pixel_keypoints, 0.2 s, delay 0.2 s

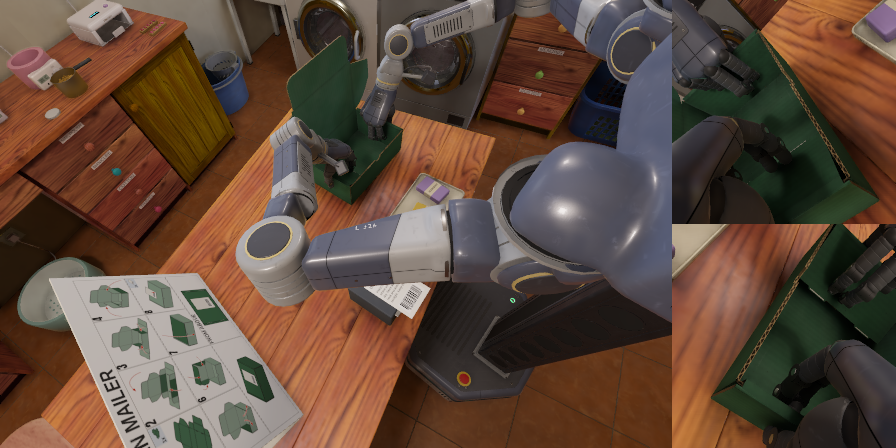R 139 -265 924, 23 32 92, -60 79 -13, 7, tips 16 36 124, 23 56 125, 6 59 123, -10 44 55, -22 41 51. L 8 -126 843, 5 52 85, -64 67 -38, 57, tips 15 -15 125, 24 -86 125, 6 -88 125, -10 -41 66, -22 -39 60. Base. Camera 1550, -10 -49 -87

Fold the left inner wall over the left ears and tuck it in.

R542322504548359503545367504t502512496i499492497m500501500r500499501l501500500 L504374516496438506507423501t501483497i499509500m500509499r500500497l501500497
